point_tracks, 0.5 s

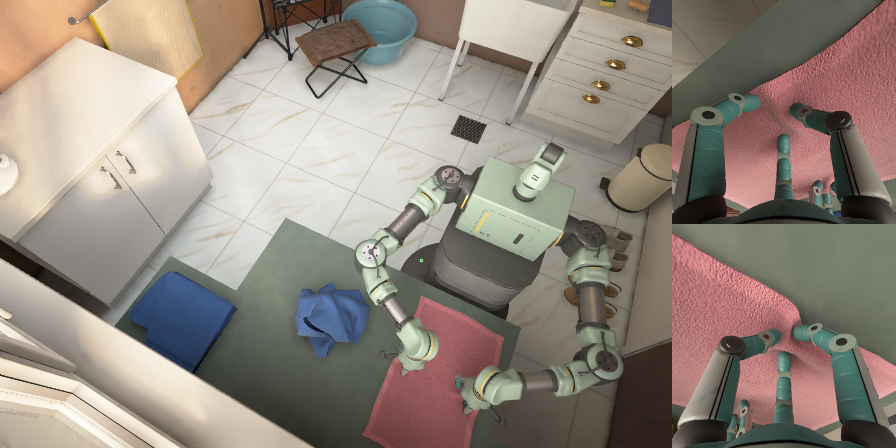R 228 437 1323, 0 49 87, 47 -77 43, 25, tips 0 -13 146, 19 11 147, -23 13 147. L 403 529 1271, 0 50 87, -47 76 -44, 46, tips 0 17 148, 33 -20 147, -33 -19 147. Base. Camera 2183, 0 -49 -87
0: (412.9, 352.1, 1.218)
1: (403.9, 366.9, 1.313)
2: (409.5, 354.1, 1.333)
3: (0.000, -0.013, 0.146)
4: (0.019, 0.011, 0.147)
5: (-0.023, 0.013, 0.147)
10: (478.9, 390.5, 1.167)
11: (463.3, 406.7, 1.257)
12: (470.5, 386.1, 1.286)
13: (0.000, 0.017, 0.148)
14: (0.033, -0.020, 0.147)
15: (-0.033, -0.019, 0.147)
base: (0.000, 0.000, 0.000)

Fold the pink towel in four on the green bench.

0: (412.5, 352.3, 1.220)
1: (404.8, 364.0, 1.319)
2: (407.8, 357.3, 1.329)
3: (0.000, -0.004, 0.147)
4: (0.011, 0.006, 0.146)
5: (-0.022, 0.013, 0.147)
10: (478.5, 390.7, 1.170)
11: (465.6, 399.4, 1.270)
12: (467.7, 393.3, 1.279)
13: (0.000, -0.014, 0.128)
14: (-0.005, 0.003, 0.126)
15: (0.005, 0.003, 0.126)
